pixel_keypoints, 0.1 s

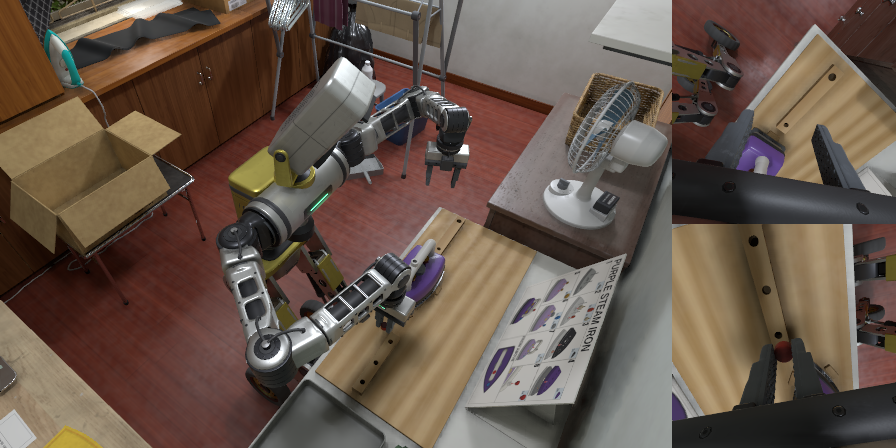R 116 239 1057, 1 68 73, -81 -42 40, 17. L 299 -121 1271, 0 68 74, 99 11 -11, 60. Base. Camera 1065, 0 -68 -74

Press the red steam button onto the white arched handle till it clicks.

R562566513563615513553606510 L610385500617438500589433500 B500500500
